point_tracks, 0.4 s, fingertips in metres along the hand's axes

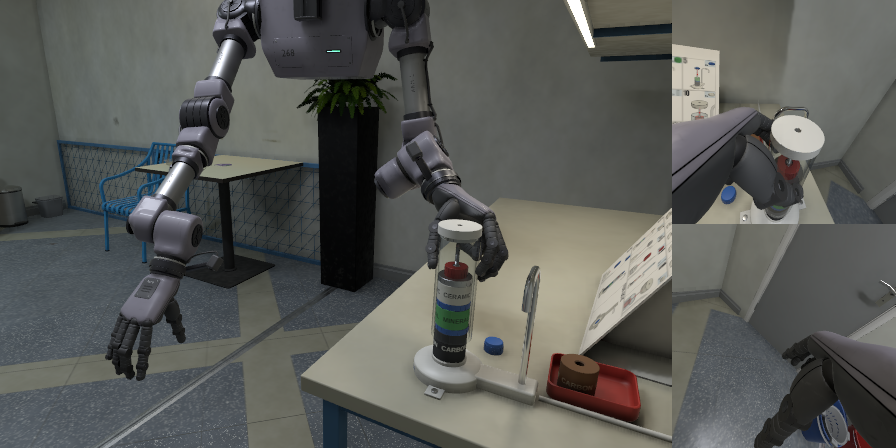R -315 231 783, 0 96 28, -33 26 -91, 96, tips 15 -12 123, 26 105 124, 5 106 125, -16 106 122, -40 102 103. L 175 59 631, -34 86 -38, -87 -14 47, 53, tips 15 -13 124, 24 -81 125, 5 -81 125, -12 -43 56, -28 -40 51. Base. Camera 1226, 0 -96 -28
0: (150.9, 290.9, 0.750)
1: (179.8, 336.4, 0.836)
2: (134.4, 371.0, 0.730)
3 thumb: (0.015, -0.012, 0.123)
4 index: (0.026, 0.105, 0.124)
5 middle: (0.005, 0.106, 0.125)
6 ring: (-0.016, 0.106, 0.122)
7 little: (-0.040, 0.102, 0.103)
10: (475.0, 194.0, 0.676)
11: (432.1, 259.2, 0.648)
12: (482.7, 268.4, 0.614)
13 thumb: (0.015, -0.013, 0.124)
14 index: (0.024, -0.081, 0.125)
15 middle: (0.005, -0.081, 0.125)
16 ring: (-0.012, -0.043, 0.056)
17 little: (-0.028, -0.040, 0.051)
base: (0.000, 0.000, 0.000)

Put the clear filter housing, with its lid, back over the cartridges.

0: (150.9, 290.9, 0.750)
1: (179.8, 336.5, 0.835)
2: (134.3, 370.9, 0.730)
10: (475.1, 199.9, 0.679)
11: (437.1, 266.1, 0.647)
12: (477.5, 273.6, 0.619)
13 thumb: (0.017, -0.036, 0.120)
14 index: (0.023, -0.069, 0.124)
15 middle: (0.005, -0.068, 0.122)
16 ring: (-0.012, -0.042, 0.056)
17 little: (-0.027, -0.040, 0.051)
